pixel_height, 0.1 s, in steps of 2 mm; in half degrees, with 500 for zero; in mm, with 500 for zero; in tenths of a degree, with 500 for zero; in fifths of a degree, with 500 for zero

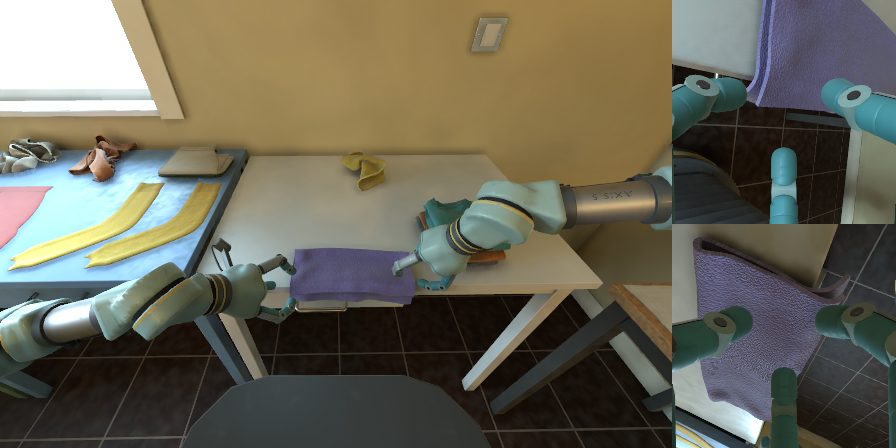R 162 450 362, -30 91 30, -29 21 -93, 44, tips 0 -30 146, 26 15 147, -26 15 146. L -107 456 326, 49 67 56, 43 -74 51, 52, tips 0 34 147, 30 -17 146, -30 -17 146. Base. Head 0 41. Camera 1305, 0 66 75, 100 0 0

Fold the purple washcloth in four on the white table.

R412269428499499499501t500499500i500500500m500500500 L282285424500500500499t500500500i500500500m500500500 B500500500 E500500
